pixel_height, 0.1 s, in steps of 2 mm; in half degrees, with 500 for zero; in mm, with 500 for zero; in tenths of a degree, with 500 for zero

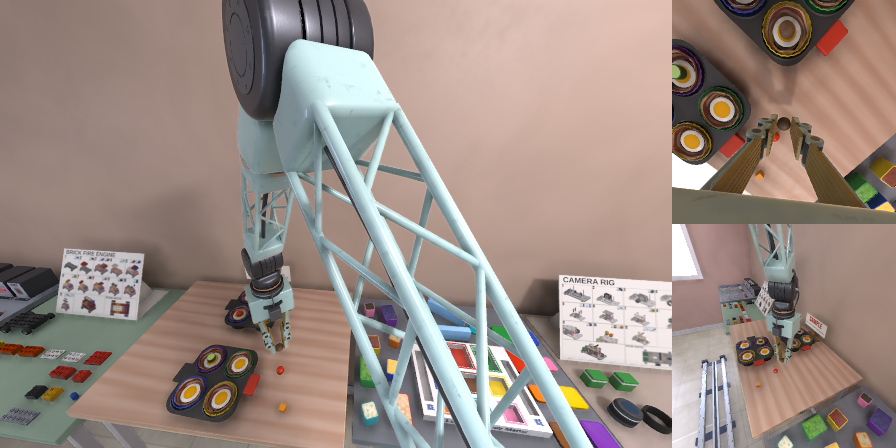R -190 679 498, 1 100 1, 88 -2 48, 27. Base. Camera 1597, 0 44 90, 100 0 0

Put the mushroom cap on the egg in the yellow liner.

R263351463498500501499 B500500500
